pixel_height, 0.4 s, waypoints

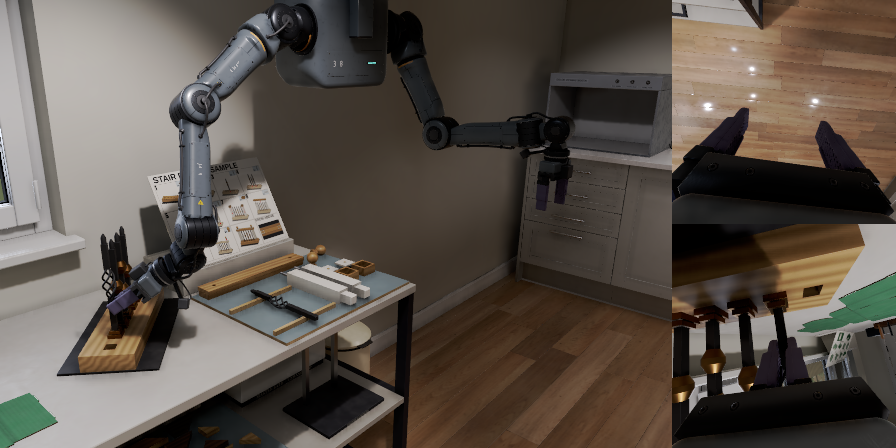R -507 573 1202, -82 56 -10, 12 0 -99, 12. L 614 422 1568, 0 100 0, 74 0 67, 94. Camera 698, 0 30 95, 100 0 0

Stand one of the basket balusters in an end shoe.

R117315096500500500488 L550202276
